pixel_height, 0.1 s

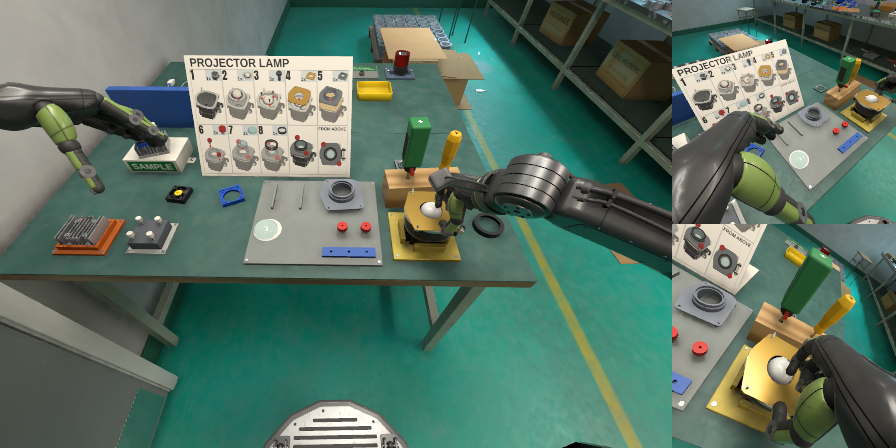R 205 441 375, -14 99 3, 6 -2 100, 21, tips 16 22 107, 17 72 108, 6 44 70, -10 41 61, -22 40 55. L -298 267 337, 54 82 -21, -35 -1 -94, 96, tips 15 12 123, 21 -106 124, 4 -106 125, -13 -107 122, -28 -104 102. Base. Head -1 51. Camera 554, 0 78 63, 100 0 0

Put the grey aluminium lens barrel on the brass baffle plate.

R440212128500500500499t500500500i500500500m500500503r500500502l500500502 L128158288 B500500500
